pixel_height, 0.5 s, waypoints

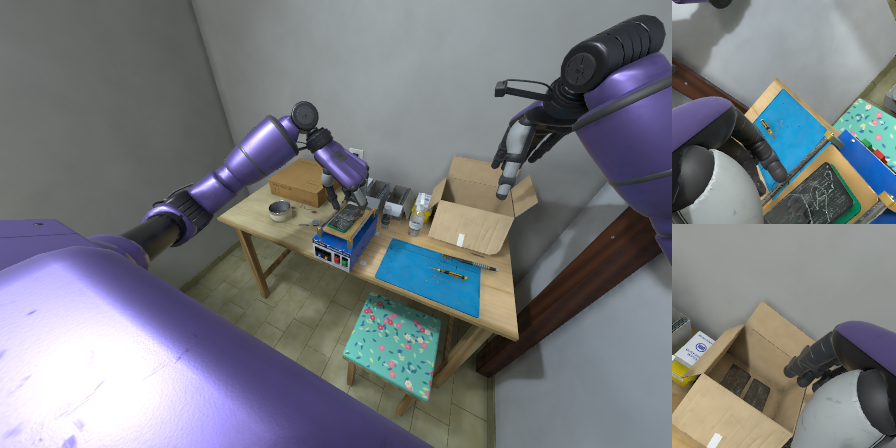R 499 330 612, 0 100 0, 46 0 89, 168, tips 26 -18 216, 37 182 218, 7 183 219, -22 184 213, -49 181 180. L 35 497 670, 9 99 11, -82 1 58, 37, tips 27 -38 211, 27 -127 213, 11 -76 128, -17 -71 111, -37 -68 102. Camera 693, 0 65 76, 100 1 0

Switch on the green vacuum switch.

R501175363500500500500 L346223200511497493501t500500499i500501498m500500502r500500504l501500502
